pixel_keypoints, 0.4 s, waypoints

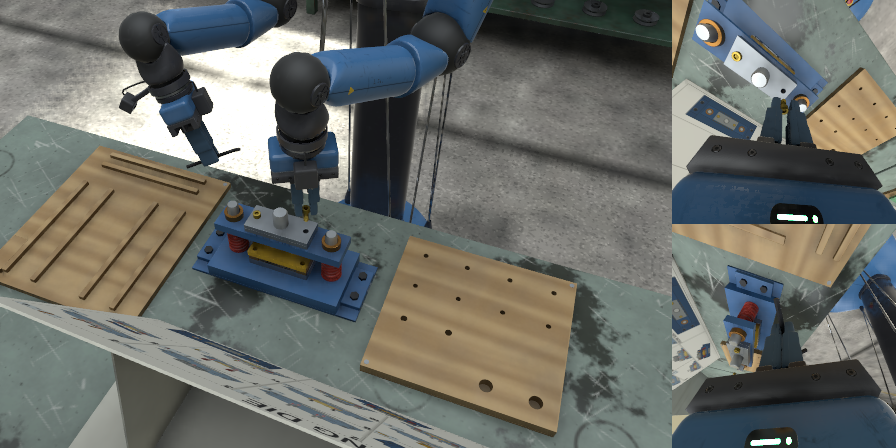R -223 -120 1049, 33 75 57, -7 -58 81, 5. L -47 -30 918, -1 66 75, 99 -10 9, 12. Base. Camera 842, 1 -66 -75

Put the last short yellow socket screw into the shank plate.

R341308500373401502374393498 L465395516474480514462482515 B500500500
